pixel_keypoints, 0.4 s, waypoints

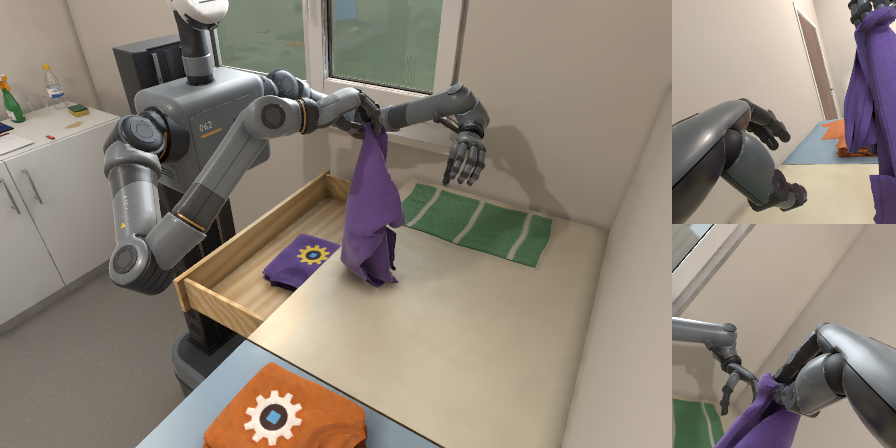R 66 -200 895, 66 39 64, 62 -76 -18, 0, tips 14 38 123, 24 50 125, 6 52 125, -13 47 121. L 274 -111 1038, -40 92 -5, -8 2 100, 56, tips 17 -11 124, 27 -84 125, 6 -85 125, -16 -86 121. Base. Camera 911, -2 -82 -57

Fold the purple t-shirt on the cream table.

R492301500t509539478i498475486m500487493r500500500 L631371493599437493616434488t500503500i500498500m500500500r500500500 B500500500
